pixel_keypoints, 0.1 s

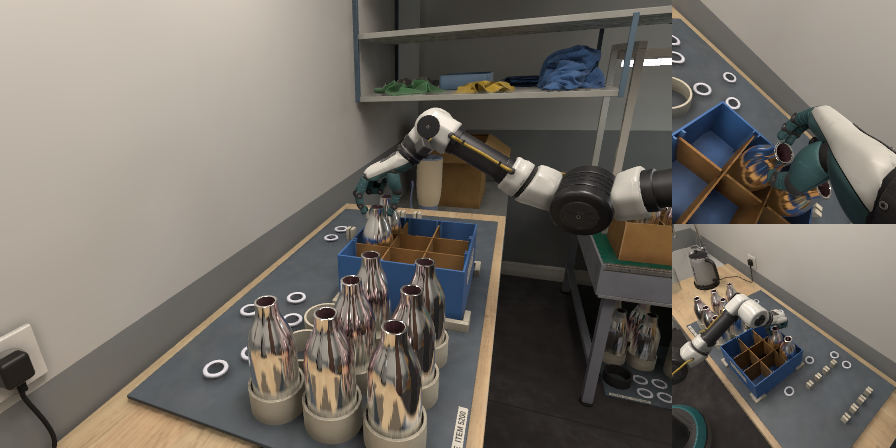R 95 -34 931, -5 92 38, -97 -13 19, 43, tips 15 18 124, 23 76 125, 7 76 126, -10 41 66, -22 40 59. Base. Camera 1409, -5 -93 -36

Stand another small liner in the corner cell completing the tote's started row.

R545387491554468491524462492t500499500i500500500m500501500r500499500l500500501 B500500500
